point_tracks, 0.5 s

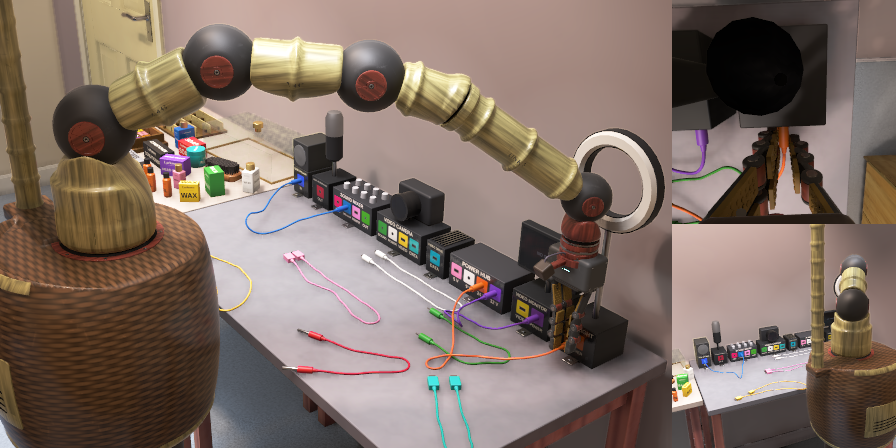R 409 207 1540, -1 90 43, 58 35 -74, 11. Base. Camera 1697, 0 -90 -43
0: (573.3, 280.0, 1.489)
1: (558.2, 335.1, 1.552)
2: (571.6, 342.9, 1.529)
base: (0.000, 0.000, 0.000)

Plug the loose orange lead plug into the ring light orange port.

0: (579.7, 275.2, 1.495)
1: (568.5, 331.2, 1.555)
2: (577.2, 336.2, 1.540)
